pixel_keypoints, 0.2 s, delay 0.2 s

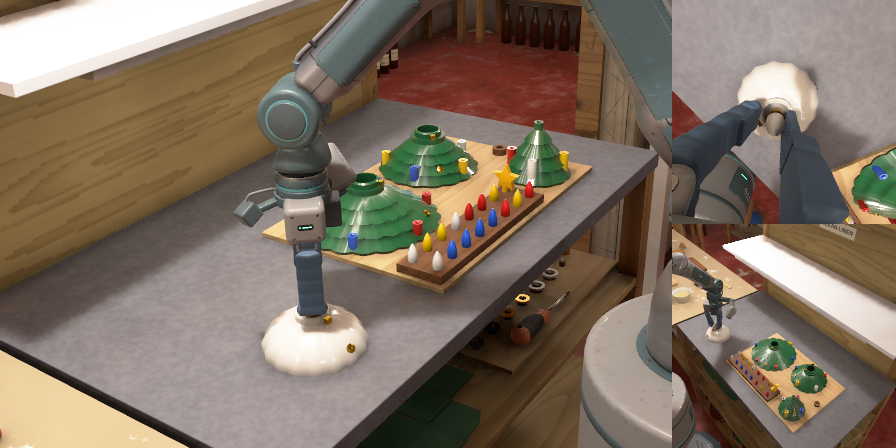R -32 89 1208, 6 89 45, -7 -44 89, 30. Camera 690, -6 -89 -45

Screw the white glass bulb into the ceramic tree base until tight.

R464477500478616501464589499
